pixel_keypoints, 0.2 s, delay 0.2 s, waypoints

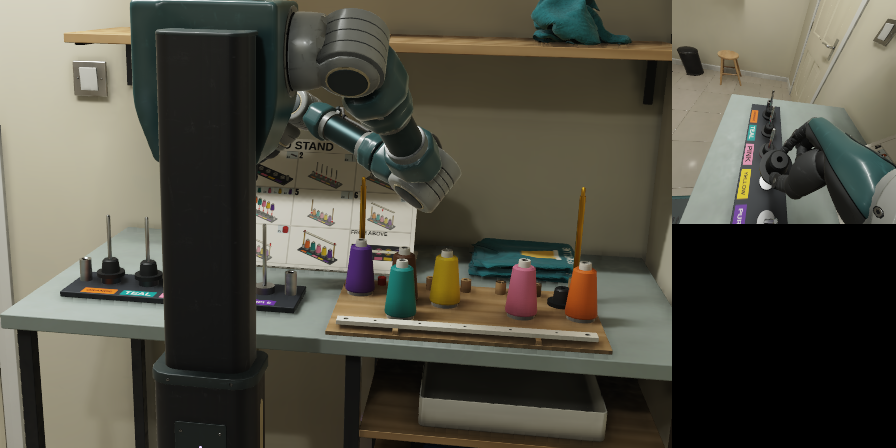R -205 -49 1729, -21 97 -8, -86 -14 49, 17, tips 16 23 125, 15 66 125, 7 45 63, -10 43 56, -22 41 51. Base. Camera 602, 2 -97 -26

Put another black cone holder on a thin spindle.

R400377504394468506384465500t501512498i501488497r500500500l501499501 B500500500
